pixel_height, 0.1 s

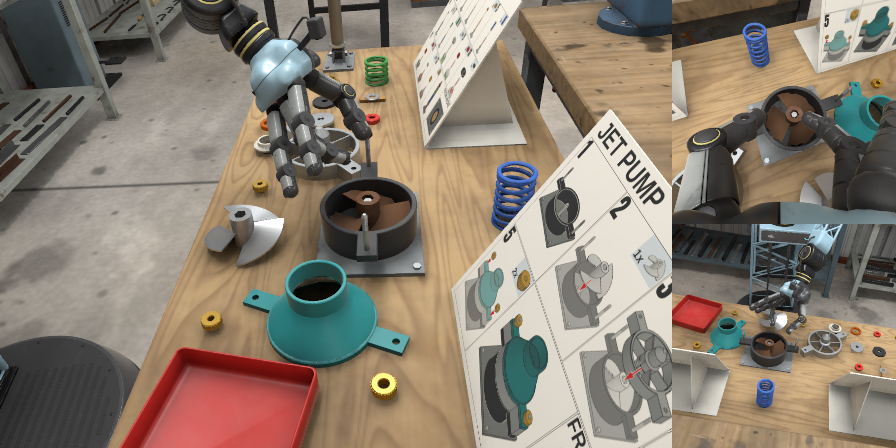R -17 386 684, 64 70 -32, -44 0 -90, 48, tips 0 -37 176, 30 125 157, 0 35 178, -30 125 157. Base. Camera 536, -6 62 78, 100 9 0

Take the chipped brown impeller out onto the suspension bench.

R355163125500510500501t500500500i500500500m500500500r500500500
